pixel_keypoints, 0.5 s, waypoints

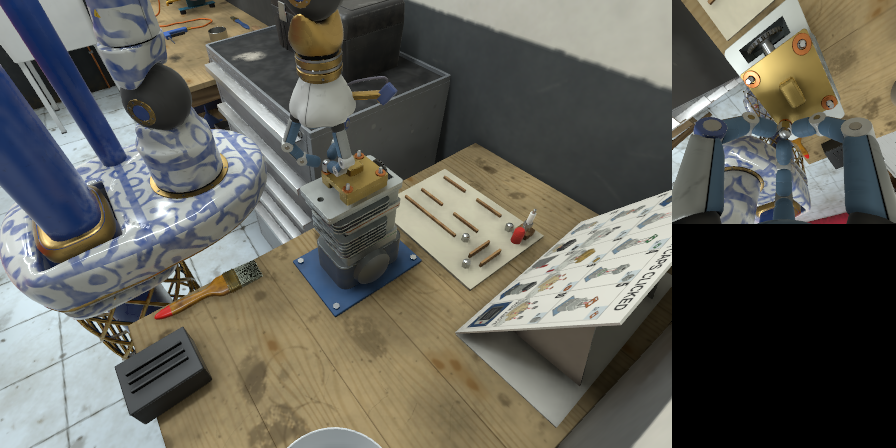R -14 -95 584, 4 68 74, -46 67 -58, 19, tips 0 -18 132, 15 9 132, -15 9 132. Base. Camera 622, -4 -68 -73

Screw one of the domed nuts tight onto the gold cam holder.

R485306498482401500498421497t500499501i501500500m499500500 B500500500
